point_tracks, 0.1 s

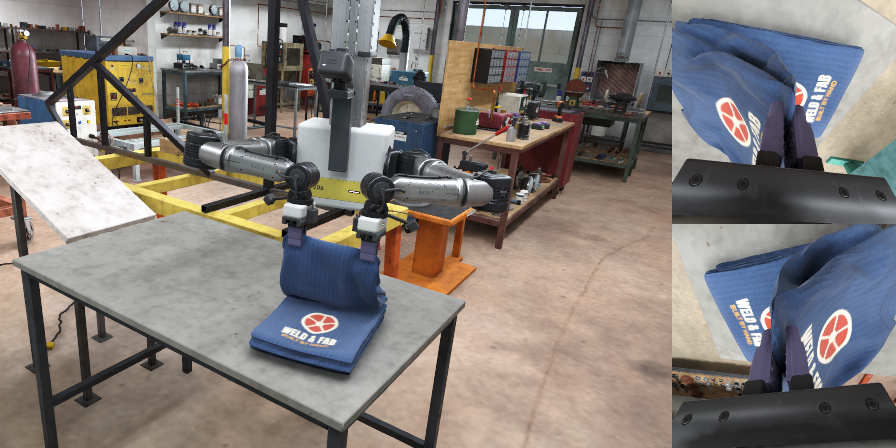R -105 44 1428, -11 97 23, 34 -18 92, 8. L 83 79 1367, -11 97 22, -34 17 -93, 6. Base. Camera 762, 7 -94 -32
0: (299.8, 195.3, 1.401)
1: (293.3, 240.6, 1.415)
2: (297.6, 238.4, 1.441)
10: (373.6, 208.2, 1.341)
11: (366.3, 255.4, 1.355)
12: (369.2, 253.1, 1.379)
base: (0.000, 0.000, 0.000)

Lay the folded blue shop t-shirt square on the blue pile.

0: (296.1, 200.0, 1.388)
1: (290.6, 245.5, 1.406)
2: (294.6, 243.2, 1.429)
10: (371.0, 213.7, 1.326)
11: (364.1, 261.0, 1.345)
12: (367.0, 258.4, 1.368)
